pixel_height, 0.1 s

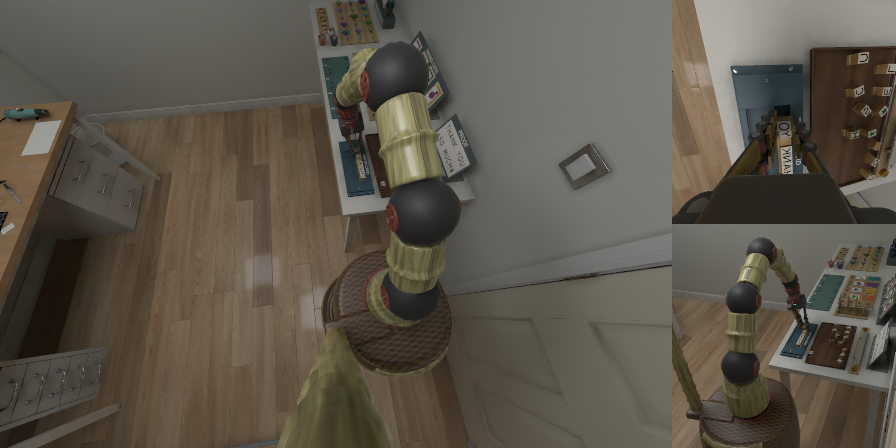R 95 811 682, 23 97 3, 97 -23 13, 21. Base. Camera 869, 0 93 37, 100 0 0

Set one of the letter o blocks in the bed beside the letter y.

R356149052500500500490 B500500500
